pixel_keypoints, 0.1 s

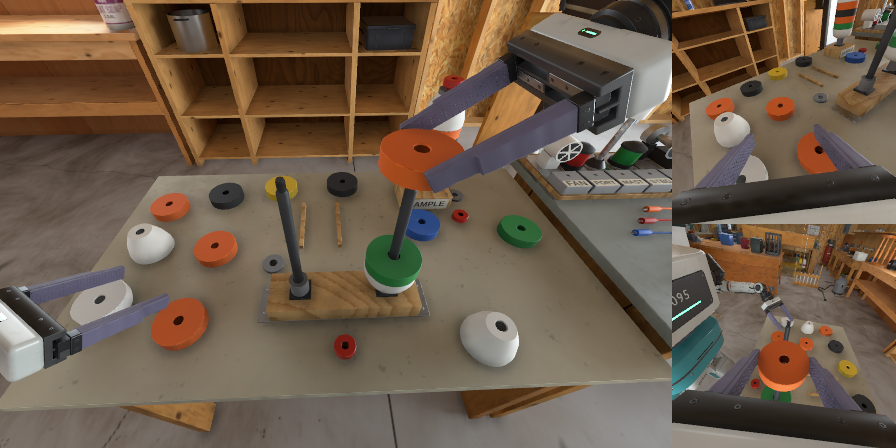R 97 -81 287, -83 43 36, -7 -72 69, 88. L -344 110 454, 39 -15 91, 88 34 -32, 108. Base. Head 0 46. Camera 489, 0 -69 -72

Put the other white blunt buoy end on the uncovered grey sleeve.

R710288499602429517576358488 L185657480312616509256583481
